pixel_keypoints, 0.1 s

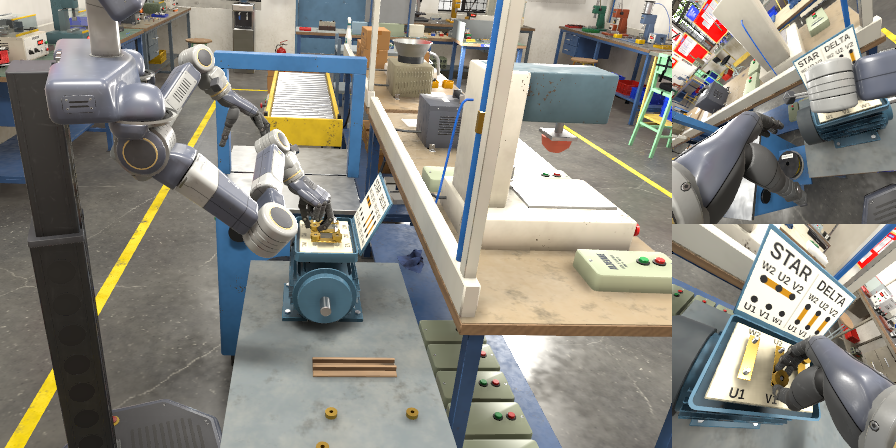R -56 1 1506, -5 90 44, 97 14 -18, 19, tips 14 30 124, 24 63 125, 6 64 124, -10 43 56, -22 42 51. L -242 -220 1511, -5 91 42, -93 11 -36, 96, tips 15 12 123, 21 -106 124, 4 -106 125, -13 -107 122, -28 -104 102. Base. Camera 1631, 5 -91 -42

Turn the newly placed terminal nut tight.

R480436501469498500486502499t501499500i500502500m500501500r500500500l501499500 L408308500387377500429373500 B500500500
